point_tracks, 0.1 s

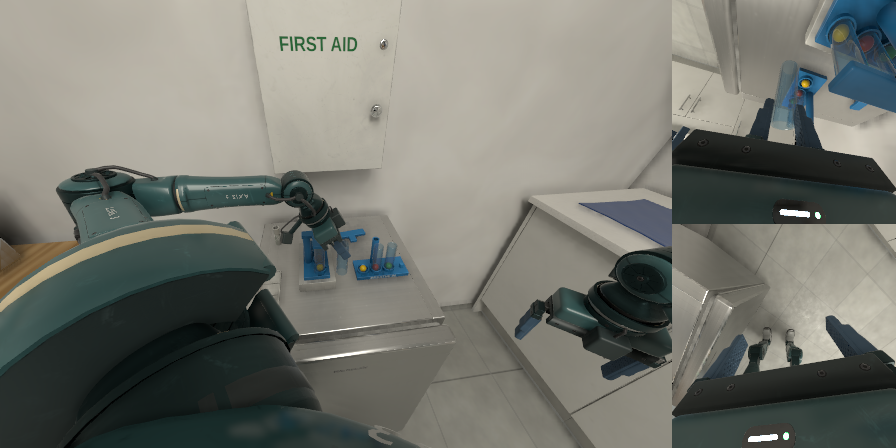R 395 220 391, 5 77 63, 84 31 -45, 110. L 19 65 576, 48 66 58, -21 -56 80, 29. Base. Head 51 36. Camera 1411, 0 -81 -58
0: (611.6, 313.1, 0.315)
1: (516.8, 329.2, 0.420)
2: (613.5, 371.6, 0.362)
10: (318.0, 217.0, 0.506)
11: (340.1, 242.4, 0.596)
12: (344.7, 254.9, 0.556)
base: (0.000, 0.000, 0.000)
head: (0.890, 0.620)

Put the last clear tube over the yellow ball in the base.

0: (611.8, 313.1, 0.315)
1: (516.8, 329.2, 0.420)
2: (613.5, 371.7, 0.362)
10: (334.6, 216.5, 0.546)
11: (354.2, 241.2, 0.632)
12: (358.0, 251.6, 0.597)
